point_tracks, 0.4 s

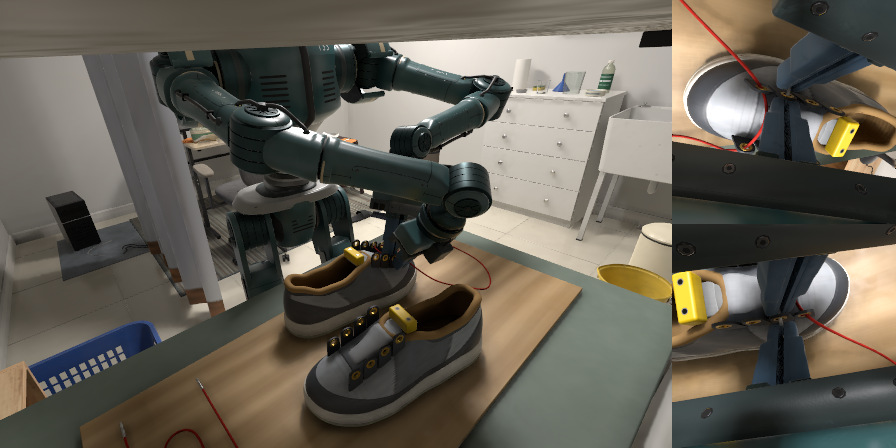R 121 70 635, -28 56 78, 84 -25 48, 3. L 104 51 659, -17 98 9, -74 -7 -67, 3. Base. Camera 447, -6 -89 -45
0: (432.9, 224.9, 0.541)
1: (395.5, 262.4, 0.629)
2: (404.7, 258.7, 0.640)
10: (400.8, 187.9, 0.648)
11: (385.2, 249.1, 0.651)
12: (392.7, 249.4, 0.666)
base: (0.000, 0.000, 0.000)

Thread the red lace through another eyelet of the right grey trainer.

0: (433.7, 226.0, 0.540)
1: (396.7, 263.3, 0.628)
2: (404.8, 260.0, 0.638)
10: (400.4, 186.2, 0.648)
11: (382.3, 247.5, 0.646)
12: (394.8, 247.9, 0.671)
